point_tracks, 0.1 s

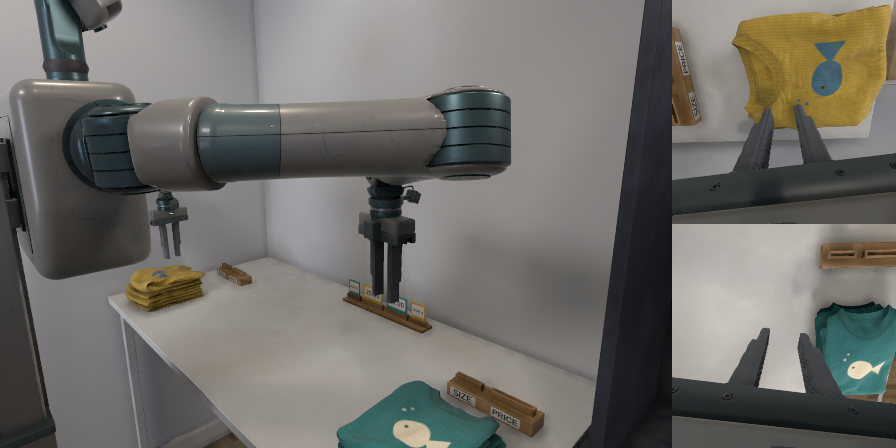R 103 144 904, 2 98 22, 53 17 -83, 40. L -592 109 1560, 2 97 23, -67 18 -72, 30. Base. Camera 582, -2 -97 -22
0: (384.7, 236.1, 0.877)
1: (375.8, 287.3, 0.928)
2: (393.5, 296.1, 0.879)
10: (167.6, 220.7, 1.533)
11: (164.7, 254.6, 1.542)
12: (177.6, 251.4, 1.578)
base: (0.000, 0.000, 0.000)

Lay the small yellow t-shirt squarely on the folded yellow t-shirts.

0: (384.7, 236.1, 0.878)
1: (375.7, 287.4, 0.929)
2: (393.5, 296.1, 0.879)
10: (163.1, 216.2, 1.487)
11: (160.0, 251.3, 1.496)
12: (173.4, 248.1, 1.532)
